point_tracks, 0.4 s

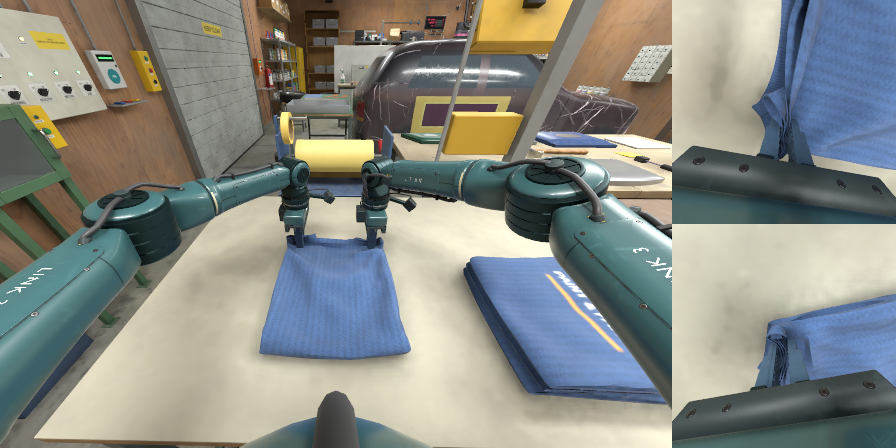R 98 50 631, 1 81 58, 0 58 -81, 12. L -101 49 638, -1 82 58, -2 58 -82, 12. Base. Head 0 36. Camera 1261, 0 -81 -59
0: (373.6, 204.2, 0.561)
1: (369.1, 237.3, 0.645)
2: (370.5, 244.7, 0.618)
10: (295.5, 203.7, 0.569)
11: (298.6, 243.9, 0.625)
12: (300.3, 236.7, 0.651)
base: (0.000, 0.000, 0.000)
head: (0.000, 0.628)

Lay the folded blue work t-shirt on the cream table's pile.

0: (373.2, 201.5, 0.571)
1: (368.5, 232.5, 0.662)
2: (370.6, 243.7, 0.621)
10: (296.4, 201.2, 0.578)
11: (298.8, 243.1, 0.627)
12: (301.4, 232.0, 0.668)
